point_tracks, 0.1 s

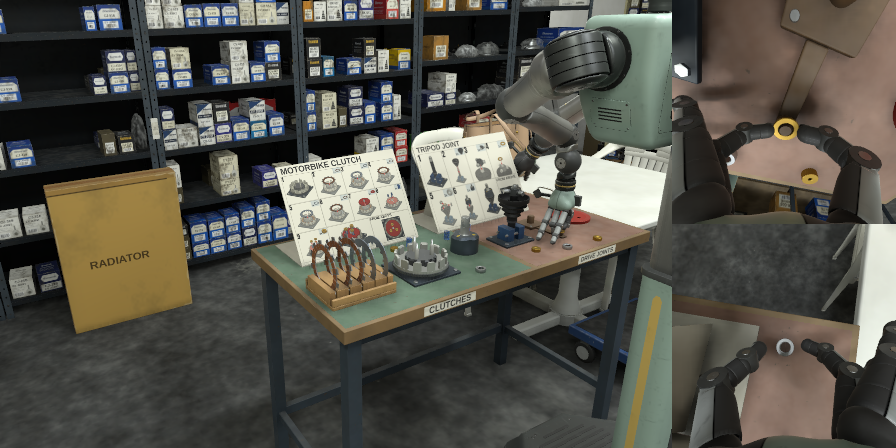R 661 -163 2139, -38 63 68, 72 -26 65, 40, tips 0 -30 145, 23 103 129, 0 28 146, -23 101 131. L 713 27 1767, 4 93 36, 71 -27 65, 23, tips 0 23 128, 23 -97 134, 0 -18 130, -23 -97 134. Base. Camera 678, -3 -94 -35
0: (525.5, 158.5, 2.058)
1: (502.4, 182.2, 2.120)
2: (510.4, 179.0, 2.158)
3: (0.000, -0.030, 0.145)
4: (0.023, 0.103, 0.129)
5: (0.000, 0.028, 0.146)
6: (-0.023, 0.101, 0.131)
10: (562.9, 195.7, 1.725)
11: (561.7, 229.7, 1.781)
12: (555.6, 233.5, 1.754)
13: (0.000, 0.023, 0.128)
14: (0.023, -0.097, 0.134)
15: (0.000, -0.018, 0.130)
16: (-0.023, -0.097, 0.134)
base: (0.000, 0.000, 0.000)

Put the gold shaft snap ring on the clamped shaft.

4: (0.023, 0.104, 0.129)
6: (-0.023, 0.103, 0.129)
10: (563.1, 194.1, 1.723)
11: (560.8, 228.8, 1.775)
12: (557.0, 231.2, 1.757)
13: (0.000, 0.020, 0.128)
14: (0.023, -0.096, 0.135)
15: (0.000, -0.013, 0.129)
16: (-0.023, -0.096, 0.135)
